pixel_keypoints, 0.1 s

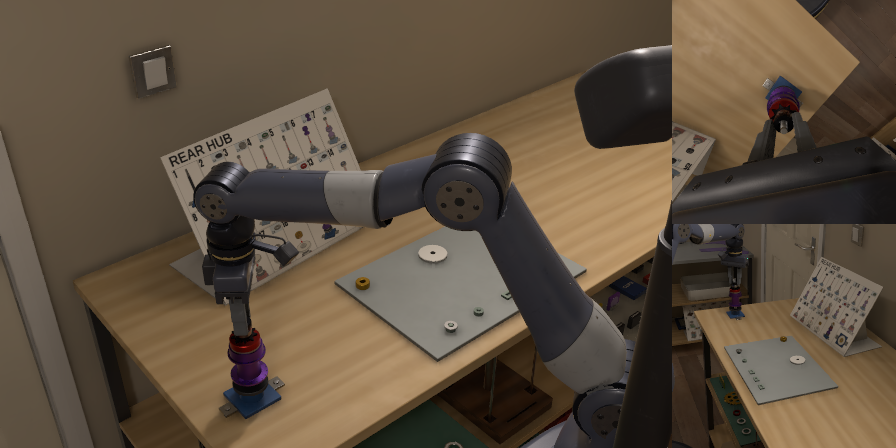R -144 146 1212, 4 84 53, 0 53 -84, 27. Base. Camera 938, -4 -84 -54

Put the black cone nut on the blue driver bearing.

R398544501407634491405647510 B500500500
